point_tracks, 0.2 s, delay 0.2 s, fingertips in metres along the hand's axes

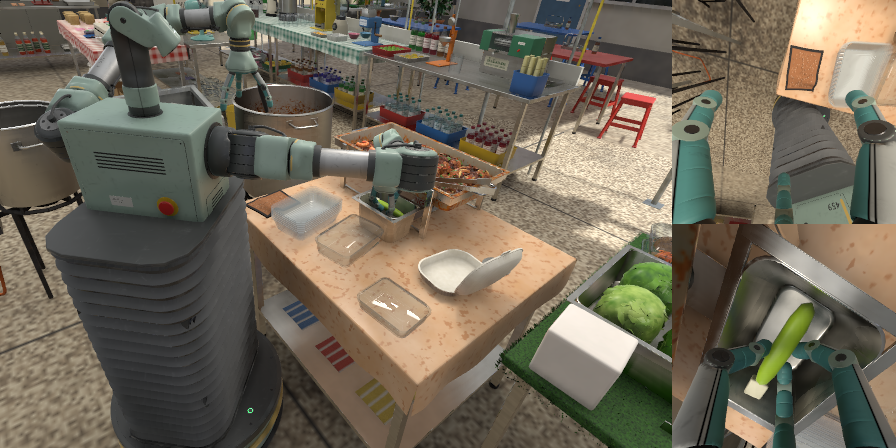R 166 -52 1269, 6 72 69, -75 49 -45, 22, tips 0 -24 147, 15 9 145, -13 9 145. L -288 -387 1222, -6 83 56, 99 11 -7, 142, tips 0 82 147, 71 -41 147, -71 -41 147. Camera 1449, 5 -83 -56
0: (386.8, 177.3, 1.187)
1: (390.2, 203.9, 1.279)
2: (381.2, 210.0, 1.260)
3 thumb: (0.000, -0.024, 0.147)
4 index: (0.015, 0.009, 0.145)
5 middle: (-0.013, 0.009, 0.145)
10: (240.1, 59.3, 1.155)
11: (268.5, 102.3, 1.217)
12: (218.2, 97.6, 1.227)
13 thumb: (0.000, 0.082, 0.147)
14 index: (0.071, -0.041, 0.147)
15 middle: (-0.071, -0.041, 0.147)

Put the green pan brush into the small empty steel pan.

0: (385.5, 192.9, 1.213)
1: (387.4, 218.9, 1.302)
2: (381.7, 222.8, 1.290)
3 thumb: (0.000, -0.008, 0.140)
4 index: (0.014, 0.000, 0.142)
5 middle: (-0.011, -0.001, 0.142)
10: (240.1, 59.3, 1.155)
11: (268.6, 102.2, 1.217)
12: (218.2, 97.6, 1.227)
